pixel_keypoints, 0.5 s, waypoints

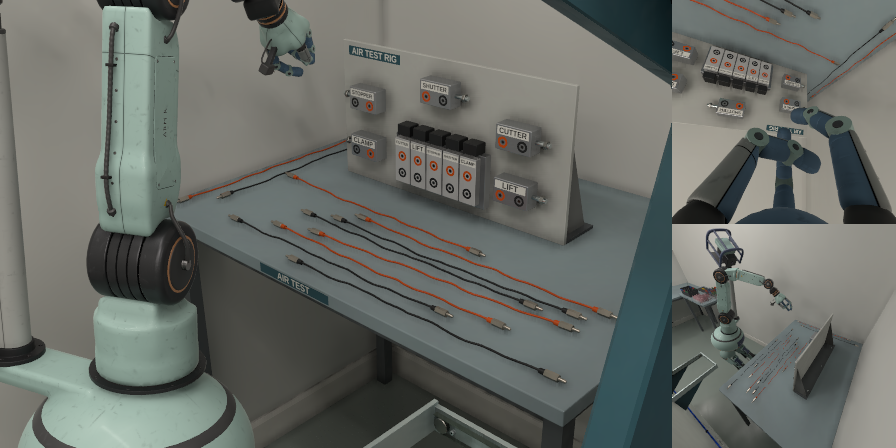R -57 -303 1611, 36 44 82, -63 -53 56, 27, tips 0 29 102, 15 9 147, -15 9 147. Base. Camera 778, -4 -90 -43

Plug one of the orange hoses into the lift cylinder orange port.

R449205503481270504468256502t500500500i500500500m500500500
